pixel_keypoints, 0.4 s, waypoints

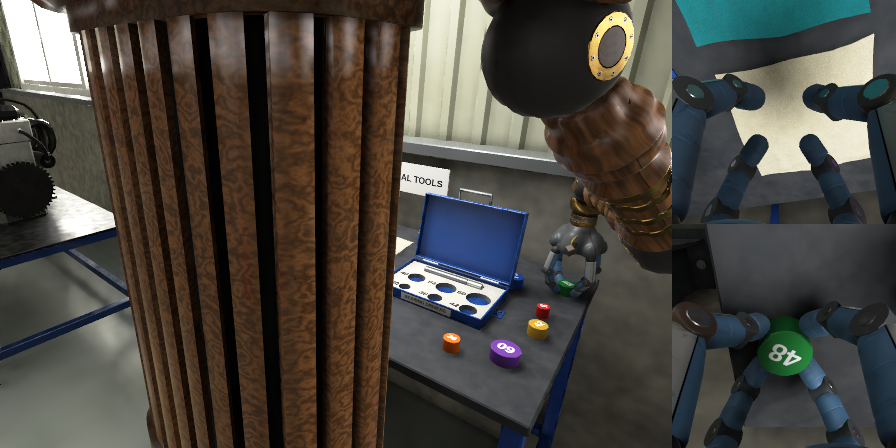R 636 169 1133, -1 93 36, -10 -36 93, 42, tips 0 -31 178, 32 0 178, 0 31 178, -30 0 178. L 43 -41 1294, -1 93 36, -99 -5 12, 53, tips 0 36 179, 36 0 179, 0 -36 179, -36 0 179. Base. Camera 579, 1 -93 -36

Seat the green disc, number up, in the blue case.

R738529499734595506724582493t500523487i464500479m501465479r534500479 L513423500502478500523480500t500500500i500500500m500500500r499500500 B500500500
